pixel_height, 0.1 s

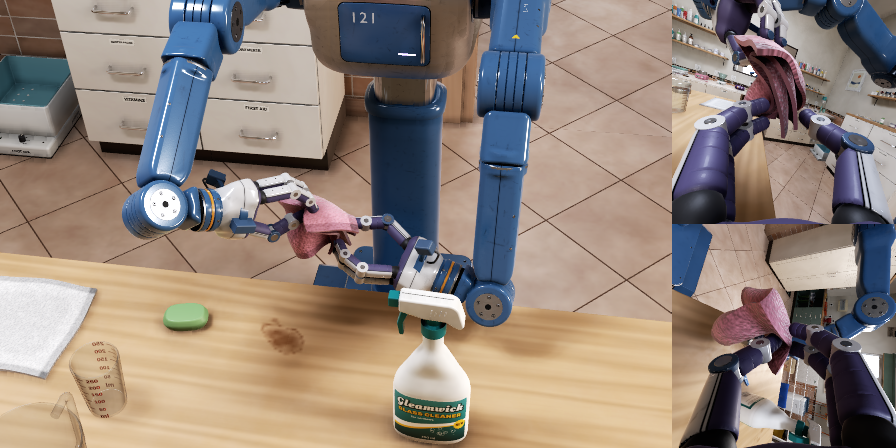R -90 888 1056, 81 40 43, 38 -92 13, 6, tips 0 -11 144, 12 13 146, -12 11 145. L -24 965 1078, -90 -25 36, 42 -25 87, 32, tips 0 25 145, 12 -24 147, -12 -24 147. Camera 1113, -3 66 75, 100 5 0

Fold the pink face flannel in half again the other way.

R302208226500500500495t500503499i500496498m500498499 L348236148t500500500i500500500m500500500
